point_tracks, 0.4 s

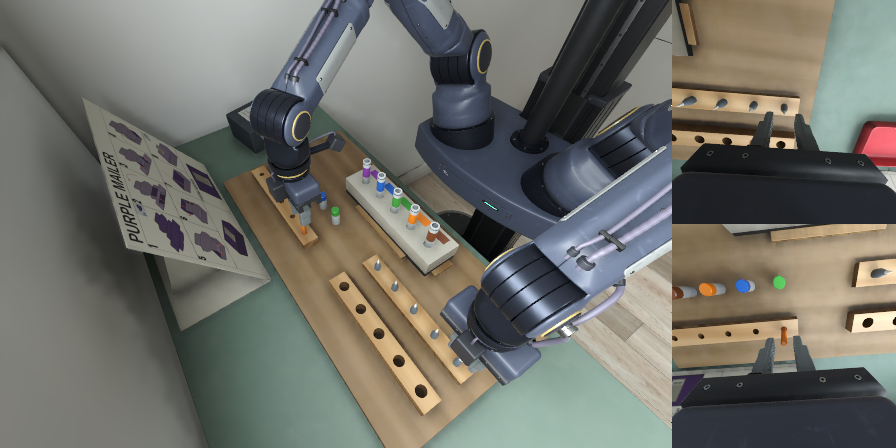R -70 -20 651, 4 59 80, 54 66 -52, 26. L 198 197 498, 4 60 80, 54 66 -52, 30. Camera 611, -4 -60 -80
0: (290.8, 169.1, 0.555)
1: (294.2, 205.5, 0.663)
2: (305.5, 220.3, 0.640)
10: (492.1, 325.4, 0.401)
11: (477.5, 367.0, 0.485)
12: (452.8, 338.5, 0.511)

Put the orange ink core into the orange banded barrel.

0: (291.4, 171.0, 0.559)
1: (297.7, 211.1, 0.660)
2: (302.6, 217.5, 0.650)
10: (492.2, 325.0, 0.401)
11: (477.5, 366.8, 0.485)
12: (452.9, 338.3, 0.511)
